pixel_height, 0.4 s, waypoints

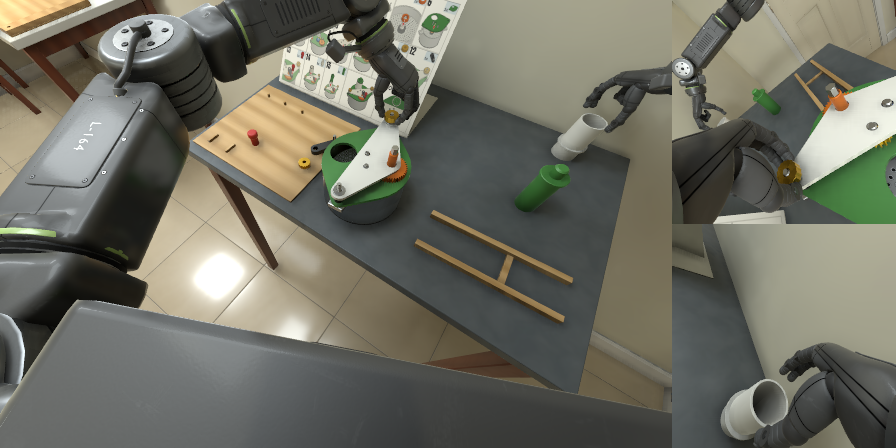R 552 376 477, 0 100 0, -3 0 100, 63, tips 13 2 104, 20 77 106, 5 77 105, -9 33 55, -18 33 50. L 107 351 445, 0 100 0, -91 0 41, 22, tips 13 -23 104, 20 -57 105, 5 -57 105, -8 -35 48, -18 -34 44. Base. Head 10 60. Camera 486, 0 87 50, 100 0 0

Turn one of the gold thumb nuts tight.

R600113110500500500501t500500500i501500500r500500500l500500500 L390114137500500500504t500502500i500497500m500498500r500500500l500500500 B500500500
